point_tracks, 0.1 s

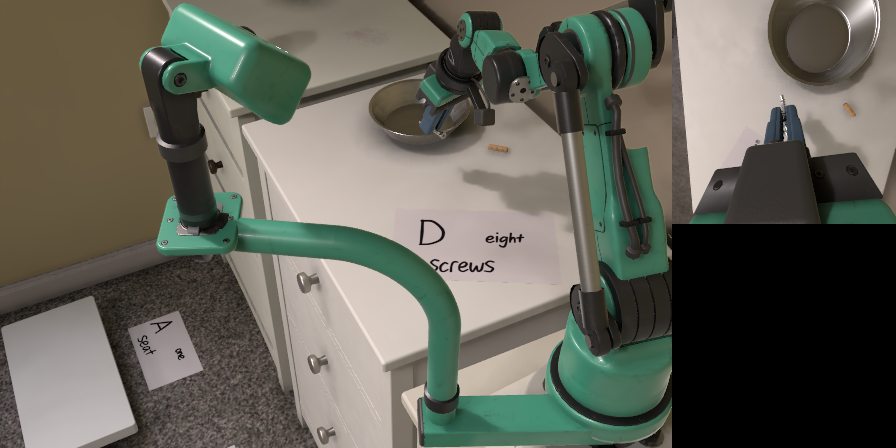R 126 -133 1063, -19 46 87, 79 -44 41, 5. Camera 709, -6 -74 -67
0: (461.5, 63.0, 0.959)
1: (424.6, 124.8, 1.058)
2: (438.6, 117.4, 1.068)

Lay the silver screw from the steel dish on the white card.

0: (475.6, 86.2, 0.928)
1: (433.6, 150.6, 1.022)
2: (443.4, 143.2, 1.033)
